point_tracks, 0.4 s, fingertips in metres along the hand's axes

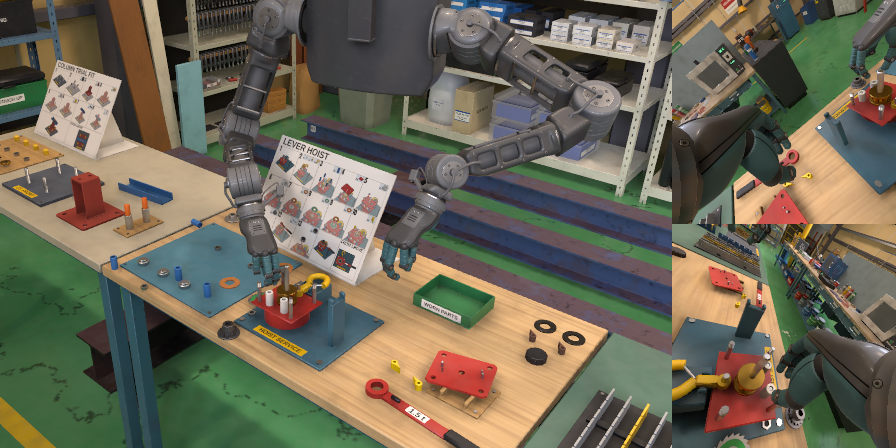R -155 118 1550, 2 89 45, 34 42 -84, 26, tips 15 26 125, 24 68 126, 7 67 125, -10 40 66. L 133 93 1407, -1 88 47, 74 -31 60, 26, tips 15 -26 124, 23 -67 125, 6 -67 125, -10 -40 66. Base. Camera 947, 2 -89 -46
0: (263.6, 228.1, 1.496)
1: (264.6, 270.0, 1.570)
2: (269.7, 279.8, 1.530)
3 thumb: (0.015, 0.026, 0.125)
4 index: (0.024, 0.068, 0.126)
5 middle: (0.007, 0.067, 0.125)
6 ring: (-0.010, 0.040, 0.066)
10: (402.8, 216.7, 1.351)
11: (406.9, 264.3, 1.421)
12: (391.7, 272.0, 1.393)
13 thumb: (0.015, -0.026, 0.124)
14 index: (0.023, -0.067, 0.125)
15 middle: (0.006, -0.067, 0.125)
16 ring: (-0.010, -0.040, 0.066)
base: (0.000, 0.000, 0.000)

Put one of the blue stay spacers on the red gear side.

0: (263.8, 228.2, 1.496)
1: (264.9, 270.1, 1.570)
2: (269.9, 279.9, 1.531)
10: (402.8, 216.7, 1.351)
11: (406.9, 264.3, 1.421)
12: (391.7, 272.1, 1.393)
